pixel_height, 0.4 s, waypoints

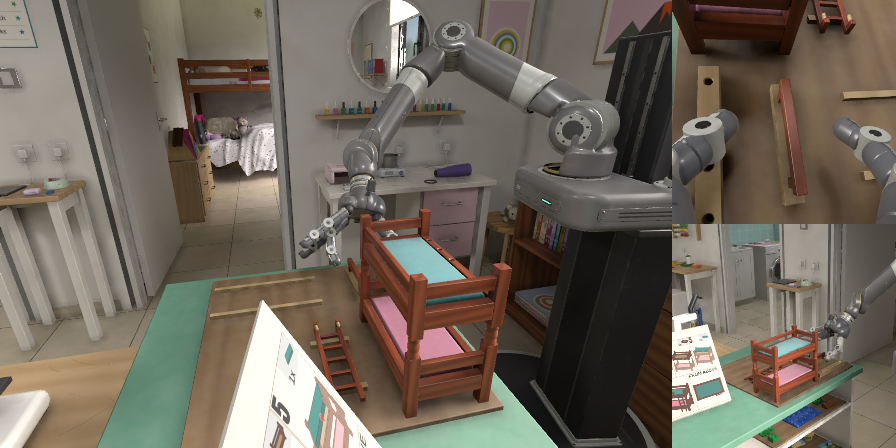R 46 364 727, -7 67 -73, -99 -15 -4, 80, tips 0 -51 176, 30 125 157, 0 53 178, -30 125 157. Base. Camera 438, -1 36 93, 100 2 0

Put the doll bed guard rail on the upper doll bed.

R359265058500500500470t500513500i500500500m500481500r500499500
